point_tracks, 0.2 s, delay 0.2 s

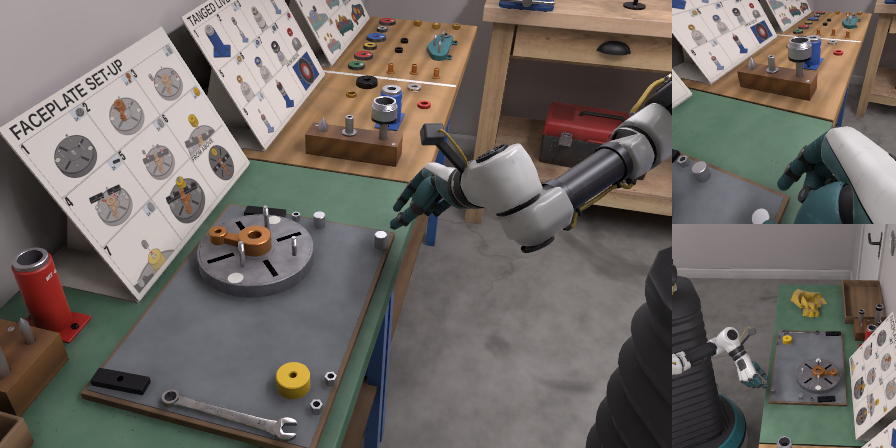R 98 -17 966, -61 57 54, 17 -58 80, 17, tips 15 24 124, 15 69 125, 6 43 75, -10 40 66, -22 39 60. Base. Camera 633, 0 -81 -58
0: (453.3, 164.0, 0.901)
1: (396.8, 218.9, 0.952)
2: (398.9, 205.4, 0.981)
3: (0.015, 0.024, 0.124)
4: (0.015, 0.069, 0.125)
5: (0.006, 0.043, 0.075)
6: (-0.010, 0.040, 0.066)
7: (-0.022, 0.039, 0.060)
base: (0.000, 0.000, 0.000)

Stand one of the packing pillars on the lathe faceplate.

0: (448.4, 171.4, 0.911)
1: (392.7, 225.3, 0.961)
2: (394.9, 211.8, 0.991)
3: (0.015, 0.024, 0.125)
4: (0.016, 0.069, 0.126)
6: (-0.010, 0.040, 0.067)
7: (-0.021, 0.039, 0.059)
